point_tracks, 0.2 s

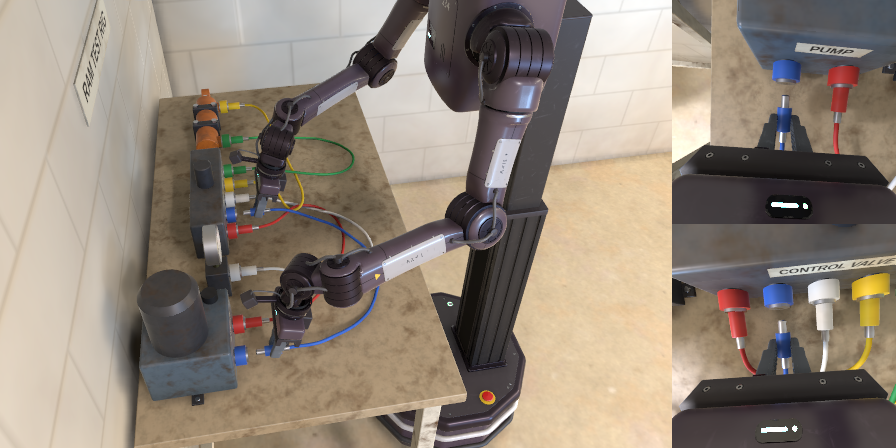R -195 -37 1560, -29 73 61, -16 -67 72, 18. L -121 246 1246, -30 73 62, -16 -67 72, 18. Base. Camera 1088, -1 -73 -68
0: (268.4, 170.9, 1.487)
1: (258.2, 213.3, 1.547)
2: (257.0, 203.4, 1.574)
10: (289.7, 306.9, 1.172)
11: (273.9, 337.8, 1.260)
12: (275.6, 353.3, 1.232)
base: (0.000, 0.000, 0.000)

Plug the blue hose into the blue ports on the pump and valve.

0: (265.8, 170.6, 1.485)
1: (255.5, 210.7, 1.551)
2: (254.9, 205.6, 1.565)
10: (286.8, 307.6, 1.171)
11: (271.6, 342.4, 1.252)
12: (272.5, 350.6, 1.237)
